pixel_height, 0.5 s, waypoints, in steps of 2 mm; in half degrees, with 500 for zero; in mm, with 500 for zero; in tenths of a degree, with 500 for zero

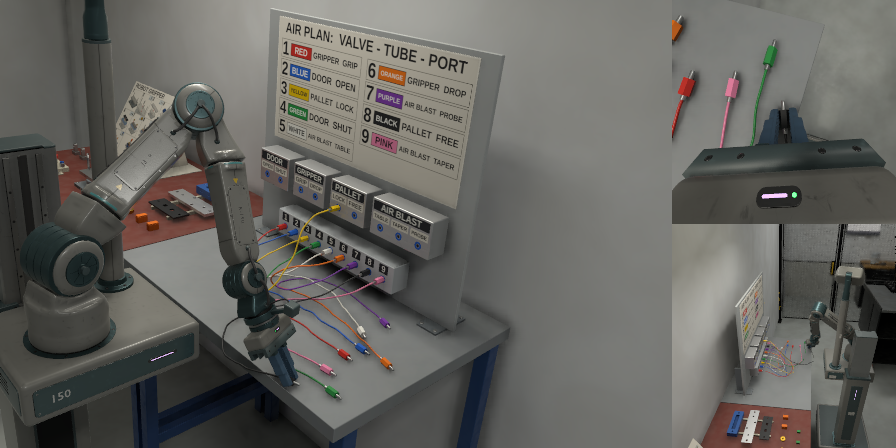R -31 820 1085, 45 86 -22, -44 0 -90, 14. Base. Camera 1686, 3 40 92, 100 -8 0

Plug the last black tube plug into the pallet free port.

R286365444500500500486 B500500500
